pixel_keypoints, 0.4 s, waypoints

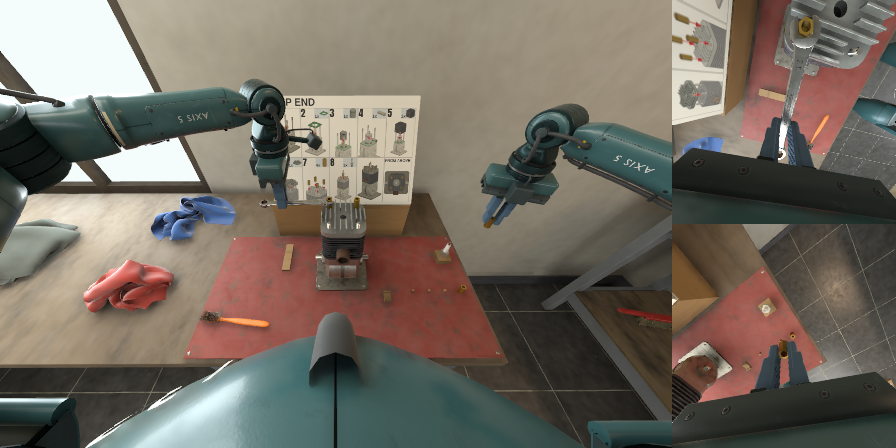R 362 -15 518, 1 69 72, 94 25 -25, 12. L -125 -55 522, -1 72 70, 5 70 -72, 12. Base. Head 0 46. Camera 592, 0 -70 -72

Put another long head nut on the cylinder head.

R684423506649488502658491507 L437386522446459533448451515
